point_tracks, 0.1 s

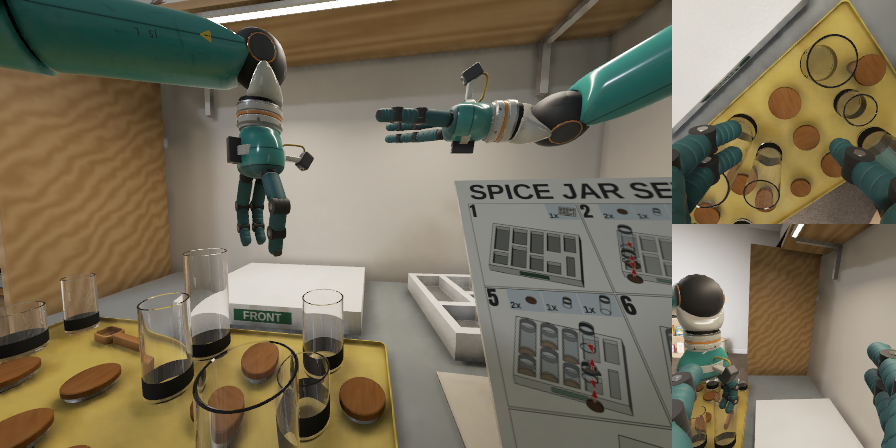R 94 -171 389, -95 -9 29, 30 -21 93, 126, tips 0 -75 146, 12 74 147, -12 74 147. L -104 21 319, -1 100 10, 61 8 -79, 70, tips 0 45 146, 12 -42 147, -12 -42 147. Base. Camera 236, 0 -100 -8
0: (467.0, 122.1, 0.354)
1: (385.4, 114.4, 0.321)
2: (392.0, 131.9, 0.457)
3: (0.000, -0.075, 0.146)
4: (0.012, 0.074, 0.147)
5: (-0.012, 0.074, 0.147)
10: (259.9, 150.8, 0.307)
11: (274.4, 242.1, 0.283)
12: (251.9, 233.7, 0.354)
13: (0.000, 0.045, 0.146)
14: (0.012, -0.042, 0.147)
15: (-0.012, -0.042, 0.147)
base: (0.000, 0.000, 0.000)

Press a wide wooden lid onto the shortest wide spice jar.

0: (466.9, 122.2, 0.354)
1: (385.4, 114.5, 0.321)
2: (392.0, 132.0, 0.457)
10: (258.4, 164.0, 0.305)
11: (273.5, 257.1, 0.281)
12: (250.2, 245.3, 0.353)
13: (0.000, 0.045, 0.145)
14: (0.012, -0.043, 0.147)
15: (-0.012, -0.044, 0.147)
